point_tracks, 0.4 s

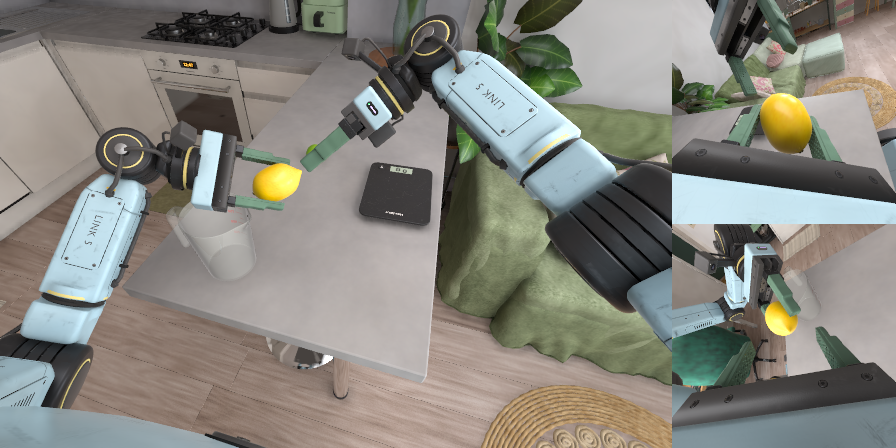R -28 -102 472, -76 57 32, 14 -33 93, 85. L -92 -64 499, 95 14 28, -10 98 -15, 61. Camera 533, 0 -69 -72
0: (380.5, 101.6, 0.434)
1: (309.3, 161.0, 0.423)
2: (323.1, 151.8, 0.521)
10: (198.3, 168.9, 0.465)
11: (274.9, 207.6, 0.493)
12: (281.4, 159.2, 0.505)

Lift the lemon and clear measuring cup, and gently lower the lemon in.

0: (378.1, 103.3, 0.436)
1: (306.9, 162.0, 0.426)
2: (321.6, 153.3, 0.524)
10: (199.5, 170.5, 0.464)
11: (276.7, 207.2, 0.493)
12: (282.6, 161.1, 0.502)
